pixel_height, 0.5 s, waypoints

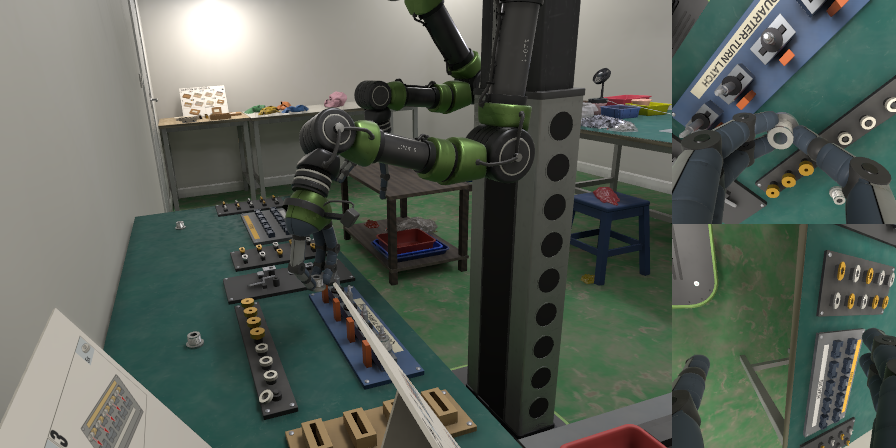R 50 327 1299, -42 88 -22, -78 -47 -41, 126, tips 0 -75 146, 12 74 147, -12 74 147. L -54 345 762, 2 100 4, -53 5 -84, 10, tips 0 14 145, 12 -13 146, -12 -14 146. Base. Camera 450, -2 31 95, 100 6 0

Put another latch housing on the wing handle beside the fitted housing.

R361185122i500500500m500500500 L362289088500461500490t500493497i500507498m500507498 B500500500
